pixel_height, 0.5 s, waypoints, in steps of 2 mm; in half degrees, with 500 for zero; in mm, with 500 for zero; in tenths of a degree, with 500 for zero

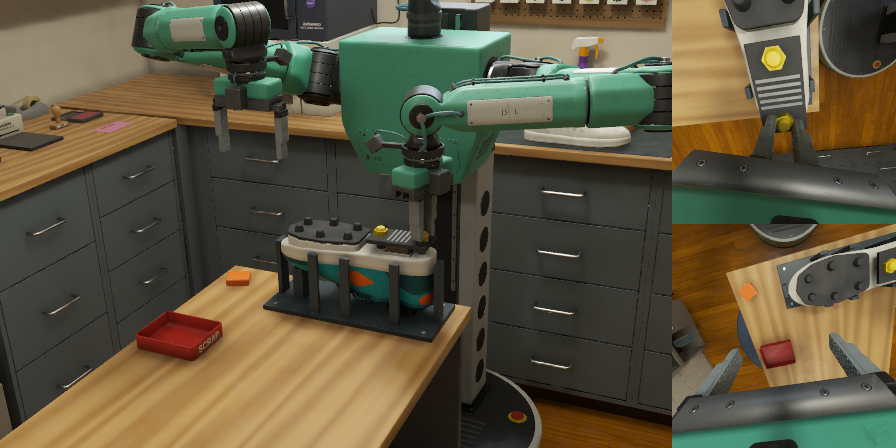R -160 389 1331, 0 100 0, 87 0 -49, 110. L 127 523 1250, 0 100 0, 68 0 74, 21. Base. Camera 1547, -1 37 93, 100 4 0

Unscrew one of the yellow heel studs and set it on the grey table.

R252146579500500500500 L422230512500494500479 B500500500
